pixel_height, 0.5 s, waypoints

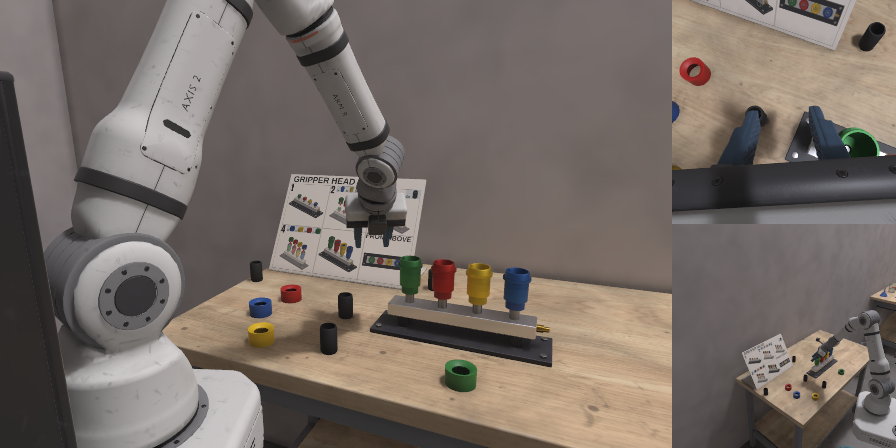R 70 247 892, -1 78 62, 100 -1 4, 46. Camera 432, 0 23 97, 100 2 0

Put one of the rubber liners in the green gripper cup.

R345278094499508500500
